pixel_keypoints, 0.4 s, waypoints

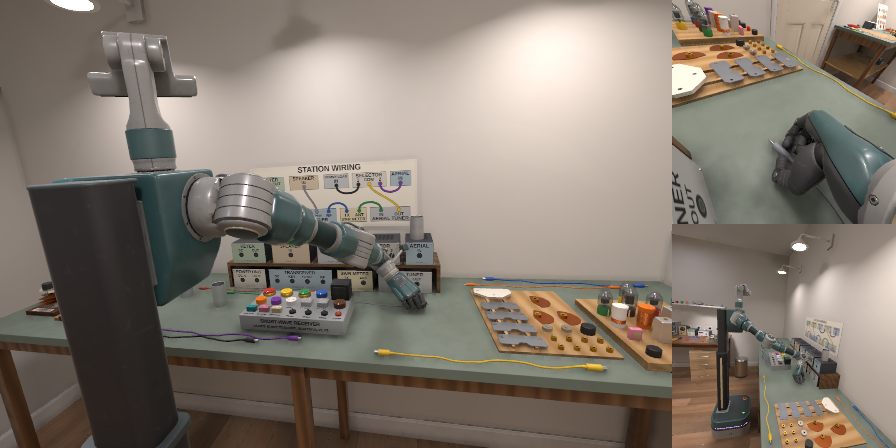R 289 284 1103, 48 81 34, 36 17 -92, 5, tips 18 31 107, 19 59 108, 6 44 74, -10 40 66, -21 39 60. Base. Camera 529, -6 -98 -21

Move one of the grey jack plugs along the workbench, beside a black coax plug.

R568583500581620496583623505t500510494i502489494m500500498r500500498l500500498 B500500500
